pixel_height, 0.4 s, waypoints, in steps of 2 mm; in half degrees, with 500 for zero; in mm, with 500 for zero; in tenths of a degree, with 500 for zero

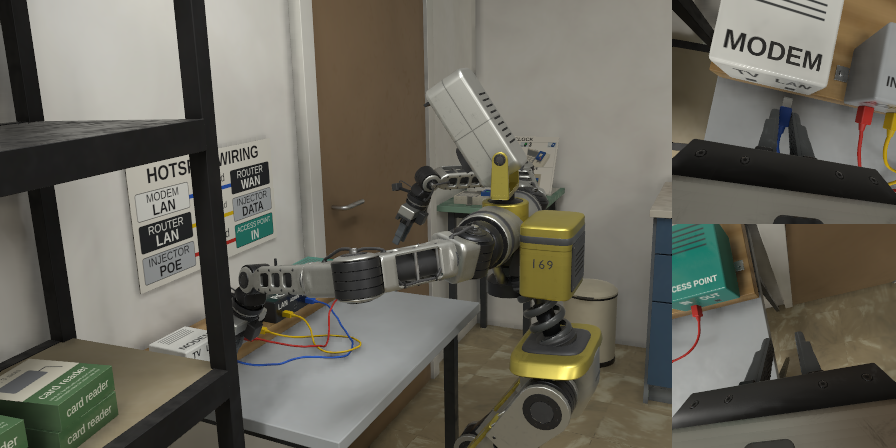R 165 526 1991, -39 89 23, 50 0 87, 31. L -268 614 1398, -39 89 23, 50 0 87, 15. Base. Camera 1476, -1 23 97, 100 5 0

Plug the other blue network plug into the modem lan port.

R399238475 L223352431500500501485 B500500500
